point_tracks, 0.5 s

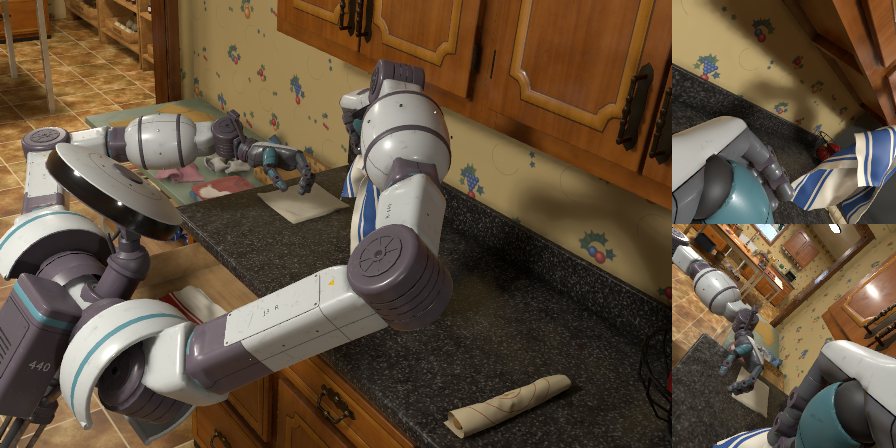R 52 -162 1624, 5 68 73, -42 -65 64, 0, tips 18 45 153, 30 54 152, 6 64 156. L -104 -95 1890, 26 68 -68, -95 8 -29, 24, tips 21 -36 153, 30 -81 154, 6 -80 154. Base. Camera 1957, 6 -88 -47
0: (358.2, 98.2, 1.536)
1: (362.3, 147.4, 1.617)
2: (358.0, 141.8, 1.630)
3: (0.018, 0.045, 0.153)
4: (0.030, 0.054, 0.152)
5: (0.006, 0.064, 0.156)
10: (280.8, 152.3, 1.972)
11: (282.7, 184.1, 1.884)
12: (300.6, 182.8, 1.896)
13: (0.021, -0.036, 0.153)
14: (0.030, -0.081, 0.154)
15: (0.006, -0.080, 0.154)
base: (0.000, 0.000, 0.000)

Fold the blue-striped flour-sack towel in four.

0: (356.0, 96.9, 1.536)
1: (360.2, 146.2, 1.617)
2: (355.9, 140.5, 1.630)
3: (0.023, 0.062, 0.148)
4: (0.029, 0.050, 0.150)
5: (0.006, 0.056, 0.152)
10: (280.9, 152.3, 1.971)
11: (282.7, 184.1, 1.883)
12: (300.7, 182.8, 1.896)
14: (0.029, -0.081, 0.154)
